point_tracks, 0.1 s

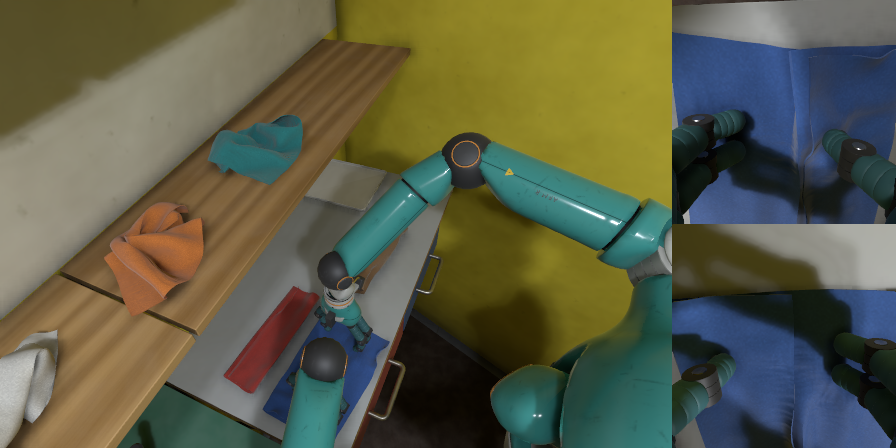R 16 250 906, 6 70 71, 85 34 -41, 65, tips 0 -41 145, 12 41 147, -12 40 146. L -42 355 800, -10 62 78, -84 -47 26, 51, tips 0 35 146, 12 -34 146, -12 -34 146. Base. Camera 1659, -7 -70 -71
0: (339.3, 303.9, 0.821)
1: (326.5, 325.0, 0.924)
2: (358.6, 342.1, 0.889)
3: (0.000, -0.041, 0.145)
4: (0.012, 0.041, 0.147)
5: (-0.012, 0.040, 0.146)
10: (318.2, 382.7, 0.706)
11: (299.4, 390.7, 0.809)
12: (329.2, 411.6, 0.791)
13: (0.000, 0.035, 0.146)
14: (0.012, -0.034, 0.146)
15: (-0.012, -0.034, 0.146)
base: (0.000, 0.000, 0.000)

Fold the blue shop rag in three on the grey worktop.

0: (339.5, 304.3, 0.823)
1: (326.6, 325.2, 0.925)
2: (358.4, 342.3, 0.891)
3: (0.000, -0.042, 0.145)
4: (0.012, 0.039, 0.147)
5: (-0.012, 0.041, 0.147)
10: (323.1, 385.4, 0.703)
11: (303.3, 392.9, 0.807)
12: (333.9, 414.4, 0.788)
14: (0.012, -0.034, 0.147)
15: (-0.012, -0.035, 0.147)
